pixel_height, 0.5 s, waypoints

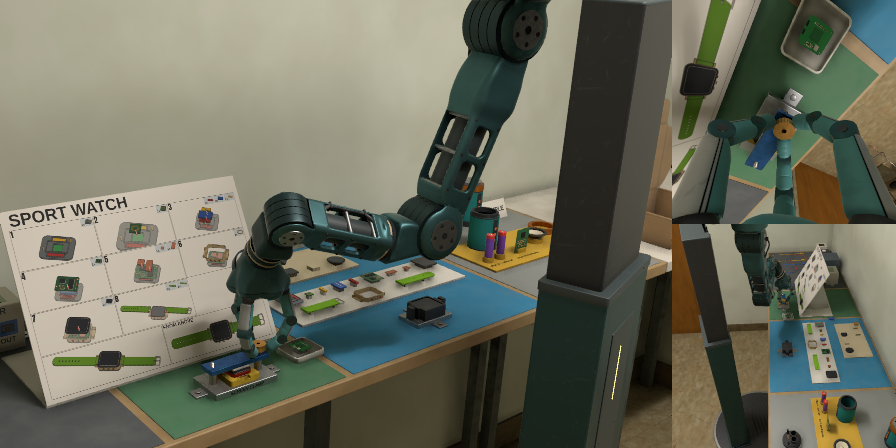R -97 637 1267, 0 100 0, 65 0 -76, 24, tips 0 -21 151, 18 10 151, -17 10 151. Base. Camera 694, 1 32 95, 100 -5 0

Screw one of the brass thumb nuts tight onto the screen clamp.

R257342057501415500482t500508497i489494495m511494495
